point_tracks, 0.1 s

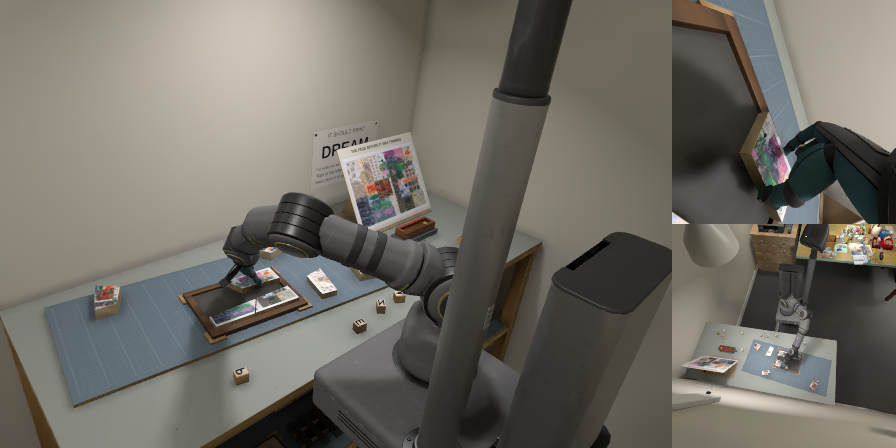R -207 135 1227, 34 68 65, -56 -41 72, 32, tips 13 9 104, 12 69 105, 5 38 53. Base. Camera 738, 7 -88 -46
0: (230.2, 245.4, 1.149)
1: (257.6, 281.4, 1.208)
2: (248.5, 271.5, 1.245)
3: (0.013, 0.009, 0.104)
4: (0.012, 0.069, 0.105)
5: (0.005, 0.038, 0.053)
base: (0.000, 0.000, 0.000)

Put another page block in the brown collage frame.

0: (230.3, 245.7, 1.149)
1: (256.3, 280.2, 1.214)
2: (249.9, 273.2, 1.240)
3: (0.013, 0.017, 0.104)
4: (0.013, 0.061, 0.105)
5: (0.005, 0.038, 0.054)
